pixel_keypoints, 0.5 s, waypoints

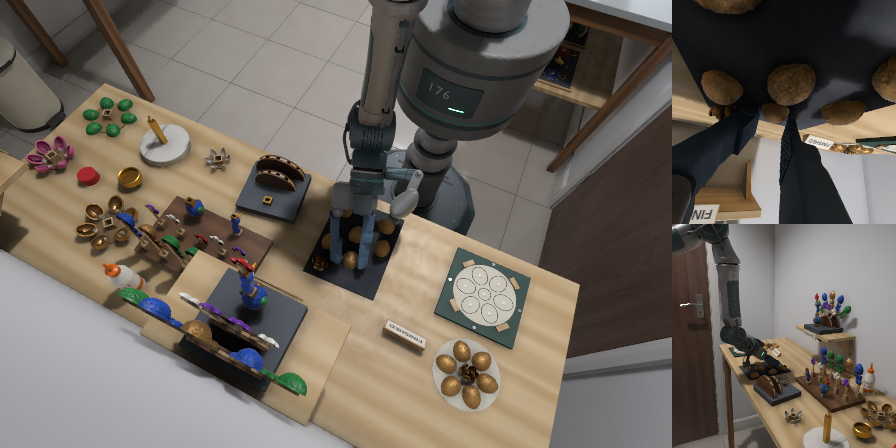R 43 71 717, -9 97 21, 98 12 -13, 32. Base. Camera 699, 3 -45 -89

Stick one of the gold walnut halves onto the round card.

R528464506511553505530556508 B500500500
